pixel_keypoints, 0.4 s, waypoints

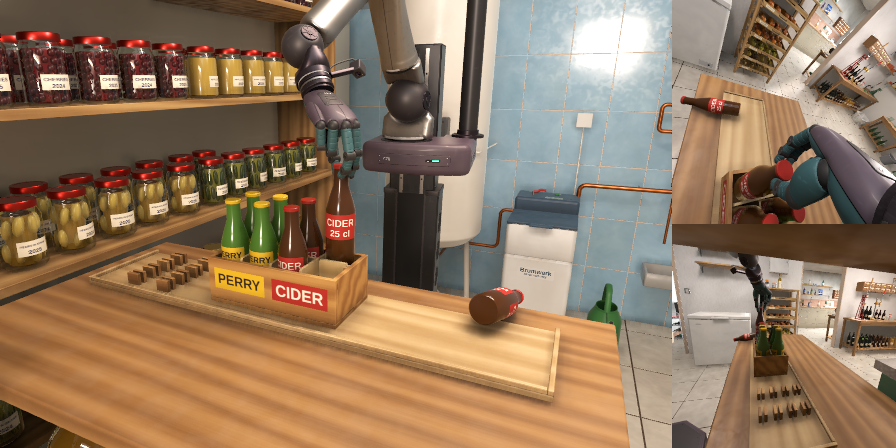R 10 -95 843, 1 96 28, 48 24 -84, 19, tips 15 28 124, 24 62 126, 6 63 125, -10 42 56, -22 42 51. Camera 410, 0 -96 -28

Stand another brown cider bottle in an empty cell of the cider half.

R505364521501464513508468527t502523493i498488496m500490496r500501500l501499501
